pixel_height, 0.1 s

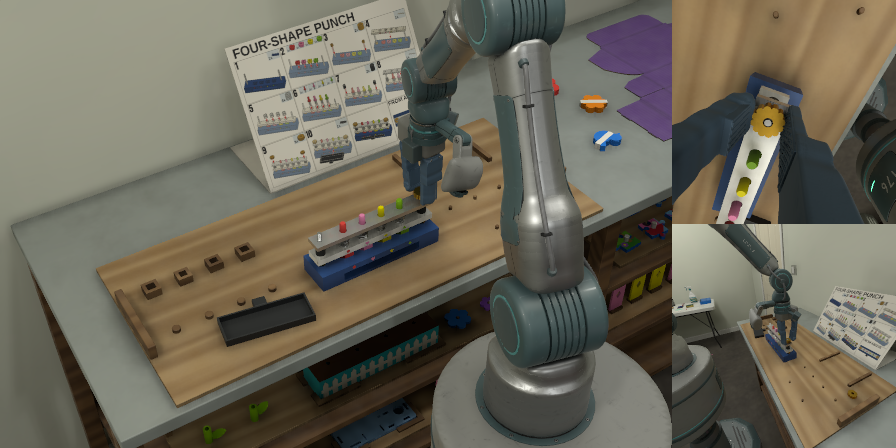R 126 1061 1331, 1 100 1, 57 0 -82, 28. Base. Camera 1174, -2 65 76, 100 4 0

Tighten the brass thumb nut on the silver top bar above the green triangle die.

R422195113499561501472 B500500500
